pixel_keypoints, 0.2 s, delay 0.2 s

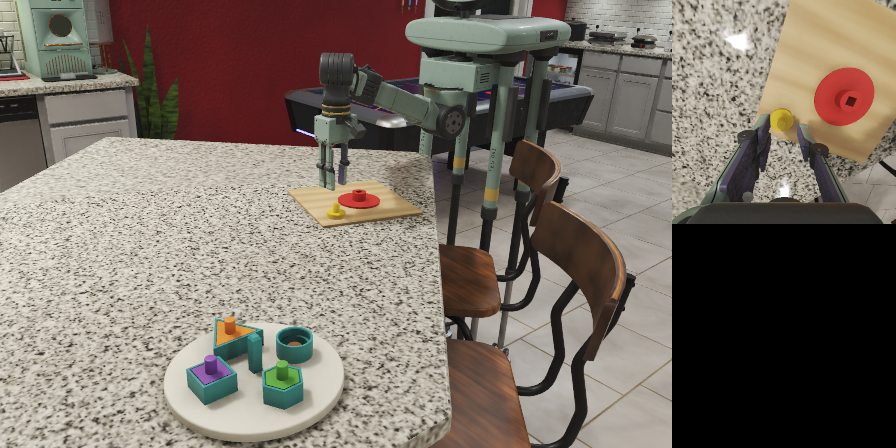R -3 -104 1336, -2 92 39, 74 -25 62, 34. Base. Camera 514, 2 -92 -38

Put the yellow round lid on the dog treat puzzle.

R501371498491450498508443498 B500500500
